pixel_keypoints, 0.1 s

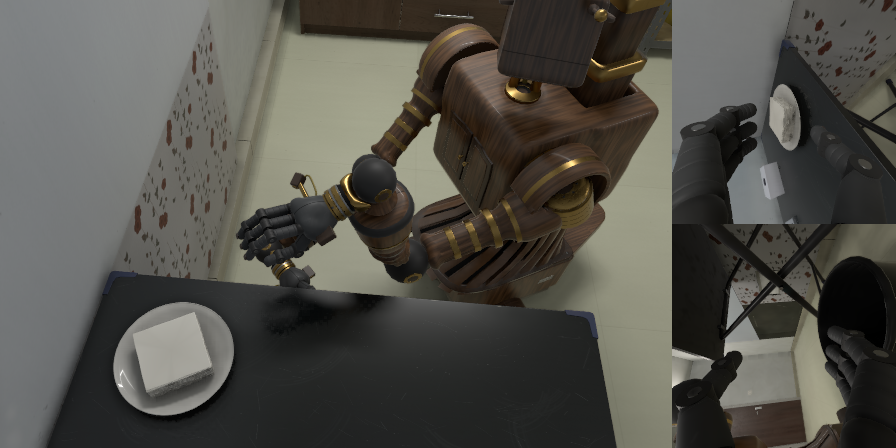R -37 229 1440, 61 69 -38, -8 53 85, 98, tips 0 -59 145, 23 57 147, 0 57 147, -23 57 147. L -131 48 1009, -84 52 14, 39 40 83, 62, tips 0 40 145, 23 -39 147, 0 -39 147, -23 -40 147. Camera 1713, 1 -58 -82

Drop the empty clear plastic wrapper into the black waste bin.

R446561504477600506472626512t500500500i500500500m500500500r500500500 L482486500435550498414527502t500500500i500500500m500500500r500500500
